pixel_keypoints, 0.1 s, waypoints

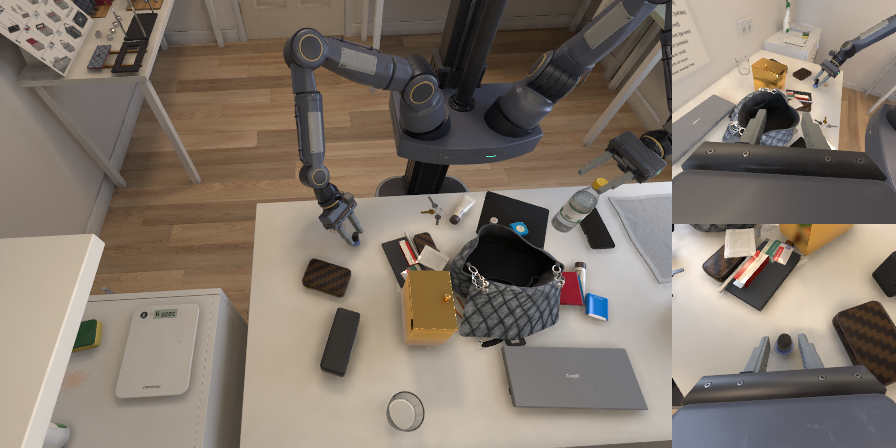R 55 34 1098, 51 74 43, -57 67 -47, 40. L 603 -104 859, -84 51 19, -38 -79 48, 50. Base. Camera 1746, -1 -52 -85

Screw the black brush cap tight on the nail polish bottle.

R497475485521504501514527498 L805389500744415500766448500 B500500499
